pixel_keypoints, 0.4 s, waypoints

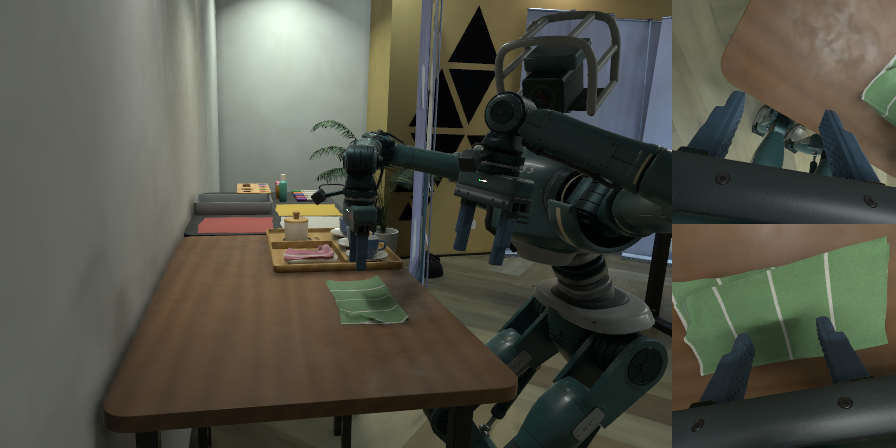R 45 76 1080, -3 98 22, -18 -22 96, 55. L 221 40 802, -19 97 17, -50 -25 83, 66. Base. Camera 1185, 2 -98 -21

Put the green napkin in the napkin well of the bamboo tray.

R527520518529611517521593516 L658424500 B500500500
